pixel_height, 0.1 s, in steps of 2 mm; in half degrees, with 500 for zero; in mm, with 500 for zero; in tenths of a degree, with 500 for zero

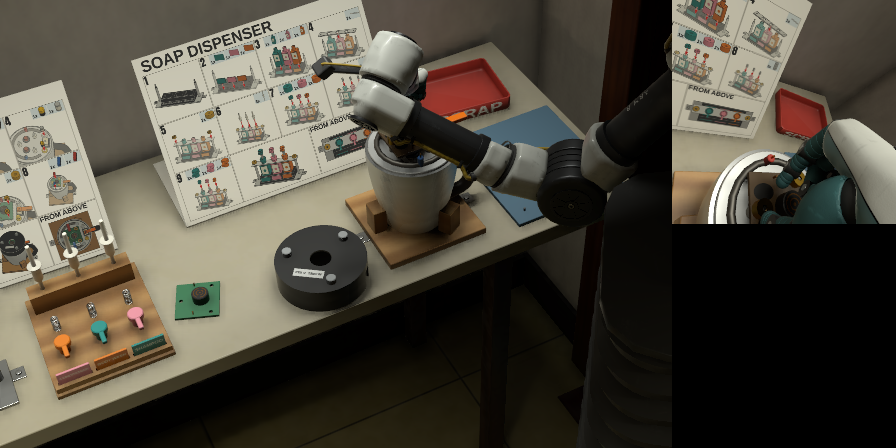R 3 1124 1372, -1 100 0, 10 0 99, 12, tips 15 28 125, 15 65 125, 6 44 75, -10 40 66, -21 39 59. Base. Camera 2150, -5 70 71, 100 7 0

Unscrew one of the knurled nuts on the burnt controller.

R391124511500503499501t500500500i500500500m500500499r500500500l500500500 B500500500
